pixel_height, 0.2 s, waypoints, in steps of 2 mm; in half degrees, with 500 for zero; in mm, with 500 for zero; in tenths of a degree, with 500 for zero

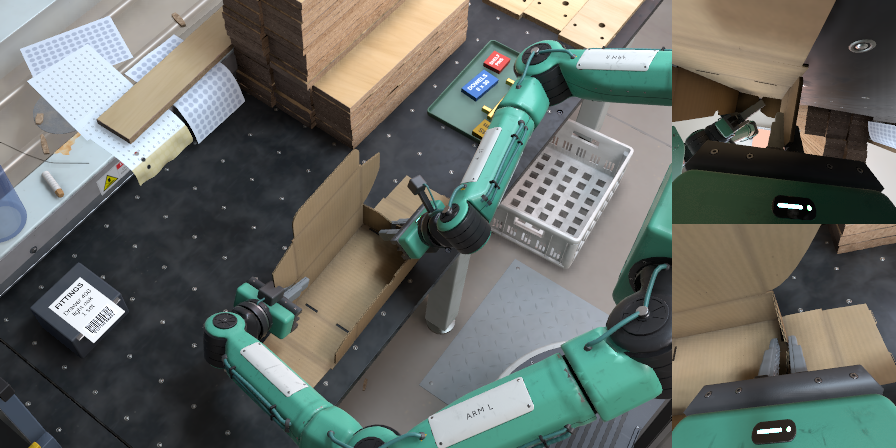R 77 1416 899, -57 71 42, 61 1 79, 14. L -91 1398 777, 55 40 73, -80 1 60, 3. Base. Camera 2308, -2 84 54, 100 2 0

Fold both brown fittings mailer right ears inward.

R388233441502500503486 L300282453499501498498 B500501500
